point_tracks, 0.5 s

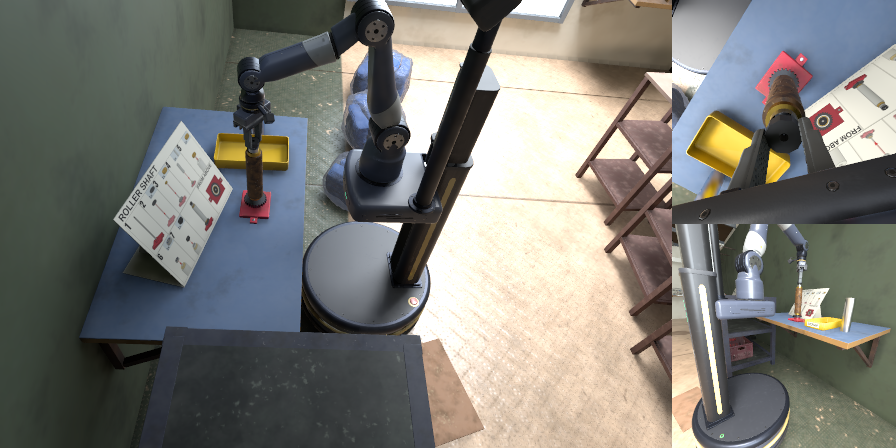R -247 -249 1374, -11 64 76, -55 60 -58, 32. Base. Camera 1938, 11 -63 -77
0: (251.2, 106.2, 1.282)
1: (258.0, 135.2, 1.389)
2: (246.6, 143.9, 1.359)
base: (0.000, 0.000, 0.000)

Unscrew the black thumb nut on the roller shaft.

0: (250.8, 106.0, 1.282)
1: (255.2, 133.0, 1.394)
2: (249.6, 146.2, 1.354)
